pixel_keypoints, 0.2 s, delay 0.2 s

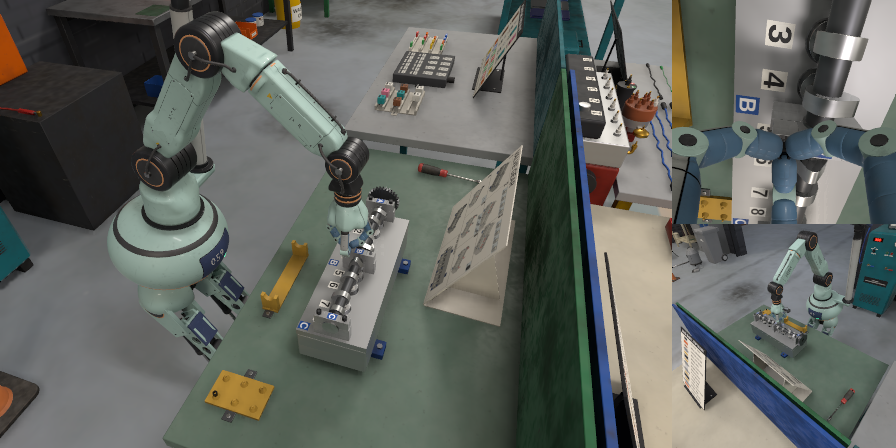R 29 59 1096, 2 75 66, 76 41 -50, 5, tips 0 -10 132, 9 5 132, -9 6 132. Base. Camera 945, -2 -75 -66

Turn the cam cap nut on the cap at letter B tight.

R511477499511530500511538499t500507495i490495493m510494492
